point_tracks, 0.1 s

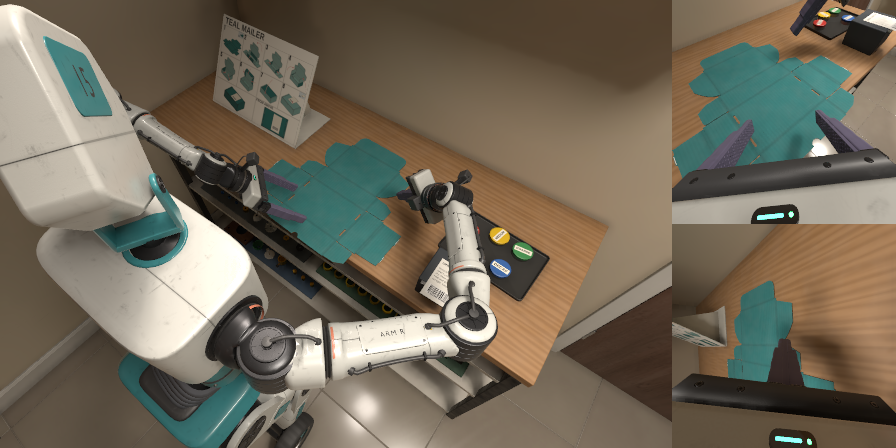R 187 -82 1047, -26 -11 96, 43 87 21, 0. L -112 -62 1056, 73 27 62, 25 75 -62, 115. Base. Camera 1701, -2 -56 -83
0: (422.2, 195.5, 0.931)
1: (400.1, 190.8, 1.044)
2: (402.9, 197.2, 1.049)
10: (259.3, 187.2, 0.982)
11: (300.0, 218.8, 1.015)
12: (291.4, 185.0, 1.098)
base: (0.000, 0.000, 0.000)

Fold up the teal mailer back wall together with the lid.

0: (431.8, 197.2, 0.942)
1: (408.4, 187.3, 1.051)
2: (410.3, 193.7, 1.057)
10: (259.5, 191.5, 0.991)
11: (300.4, 224.1, 1.011)
12: (296.4, 186.3, 1.096)
